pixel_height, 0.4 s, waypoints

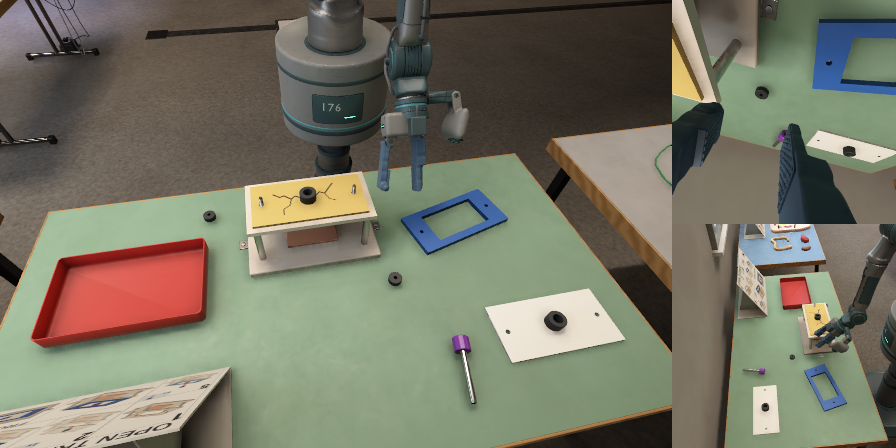R 168 530 545, 8 77 -63, 99 1 14, 56. Base. Camera 695, 1 77 64, 100 -1 0

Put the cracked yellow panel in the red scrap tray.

R348179196495555501500 B500500500
